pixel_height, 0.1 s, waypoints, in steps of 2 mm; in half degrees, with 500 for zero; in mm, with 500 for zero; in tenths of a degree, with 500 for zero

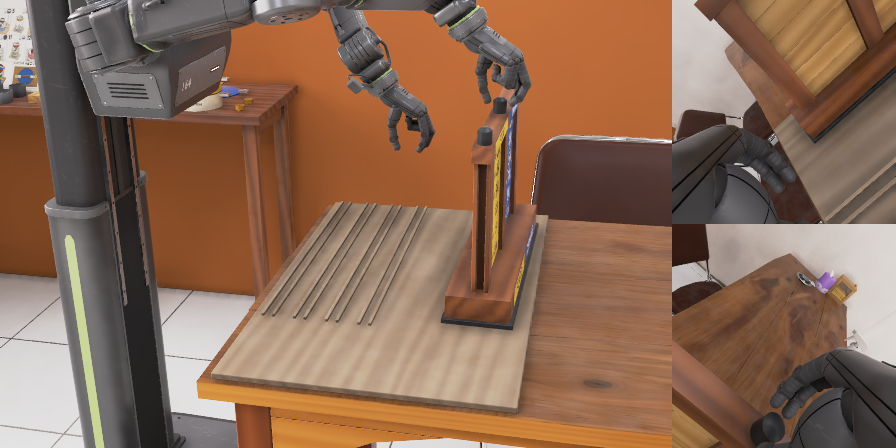R 250 396 1485, 0 100 3, 96 1 -28, 28, tips 12 18 105, 20 59 106, 5 59 105, -8 35 48, -18 35 44. L 122 560 1769, -1 100 0, -96 0 28, 32, tips 13 -17 105, 20 -61 105, 5 -61 105, -8 -34 55, -18 -32 50. Base. Camera 1479, -1 38 93, 100 3 0

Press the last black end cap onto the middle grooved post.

R497091546500500500505t500499500i500503500m500503500r500498503l501498504 L408145459500500499499t500500500i500501500m500500500r500500500l500500499 B500500500
